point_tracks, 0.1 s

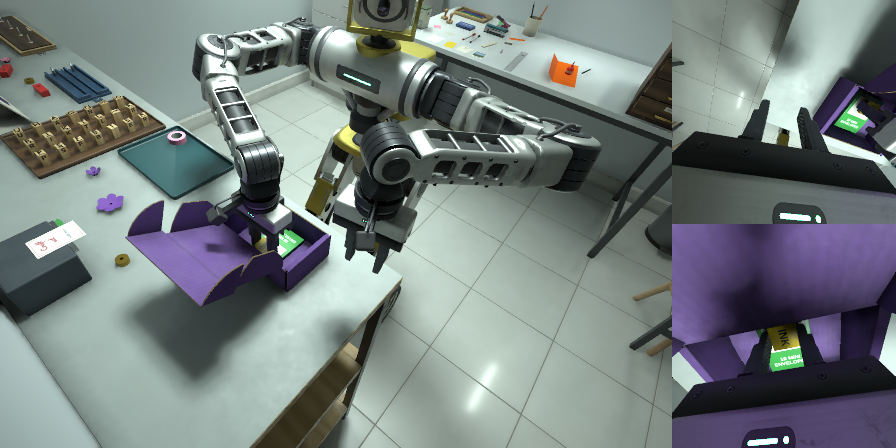R -145 44 752, -9 69 72, -78 -50 38, 35. L 47 56 611, -9 69 72, -88 -40 27, 40. Base. Camera 618, 9 -69 -72
0: (260.2, 201.8, 0.666)
1: (273.5, 252.1, 0.742)
2: (254.2, 237.9, 0.763)
10: (375.6, 204.3, 0.525)
11: (347.3, 249.7, 0.619)
12: (379.8, 265.0, 0.603)
base: (0.000, 0.000, 0.000)

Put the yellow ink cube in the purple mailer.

0: (260.3, 201.8, 0.666)
1: (275.9, 253.8, 0.739)
2: (252.0, 236.2, 0.765)
10: (375.5, 204.5, 0.525)
11: (347.3, 249.9, 0.619)
12: (379.8, 265.2, 0.603)
